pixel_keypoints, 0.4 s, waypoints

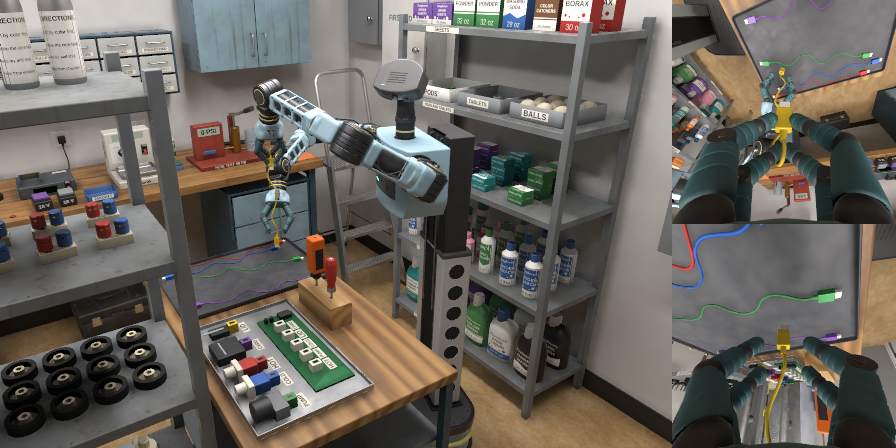R -201 16 1849, 1 97 -23, 100 1 8, 39, tips 19 -28 131, 19 28 131, -19 28 131, -19 -28 131. L -203 -208 1672, -6 73 69, -97 11 -20, 10, tips 19 13 129, 19 -13 130, -19 -4 130, -19 4 130. Base. Camera 884, -2 -91 -40

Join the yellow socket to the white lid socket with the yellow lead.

R441460497435510498446510496t500504499i500494499m500494499r500506499 L433349499431399500437398499t500470481i500545462m500541461r500459461 B500500500
